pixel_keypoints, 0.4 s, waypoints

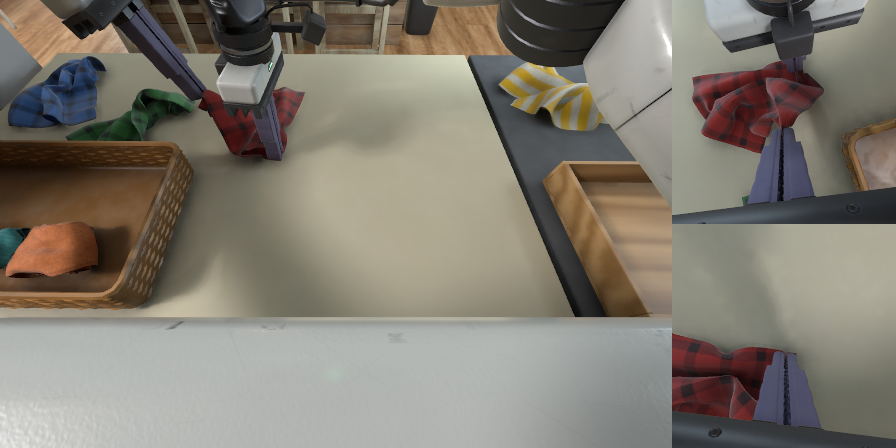R -111 -134 483, -1 50 86, -12 86 -50, 2. L -228 -217 431, 33 47 82, -17 88 -44, 2. Base. Head 0 60. Camera 1144, 0 -50 -87

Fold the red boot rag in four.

R421282469440376473437385478 L281162475355298485359287480 B500500500
